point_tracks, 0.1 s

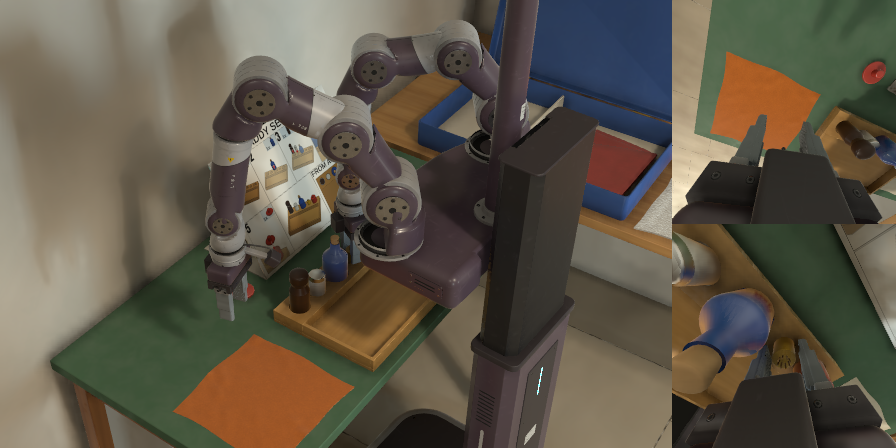R 37 62 2226, 2 78 62, -41 -56 72, 41. L -201 157 1905, 1 78 62, 36 -58 73, 48. Base. Camera 2293, -1 -78 -62
0: (350.8, 208.8, 2.151)
1: (356.8, 258.0, 2.204)
2: (345.7, 242.6, 2.248)
10: (227.7, 256.6, 1.831)
11: (240.0, 292.1, 1.930)
12: (224.8, 314.5, 1.880)
base: (0.000, 0.000, 0.000)

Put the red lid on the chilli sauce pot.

0: (351.0, 208.7, 2.151)
1: (356.9, 257.9, 2.204)
2: (345.8, 242.5, 2.247)
10: (227.7, 256.4, 1.832)
11: (240.0, 292.0, 1.931)
12: (224.7, 314.3, 1.881)
